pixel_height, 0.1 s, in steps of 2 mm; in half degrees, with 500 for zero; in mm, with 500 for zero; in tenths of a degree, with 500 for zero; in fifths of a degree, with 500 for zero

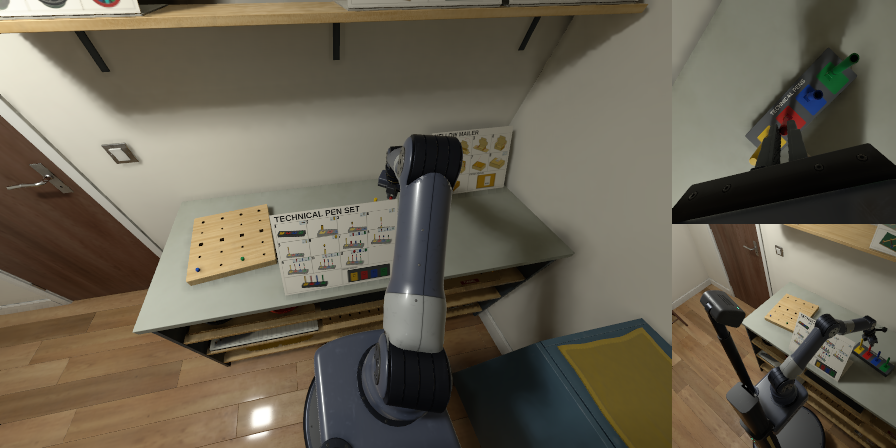R 229 625 687, 12 97 23, 89 -1 -45, 12. Base. Head -9 49. Camera 1598, 0 76 65, 100 0 0

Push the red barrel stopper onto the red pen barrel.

R391196485500500500488 B500500500
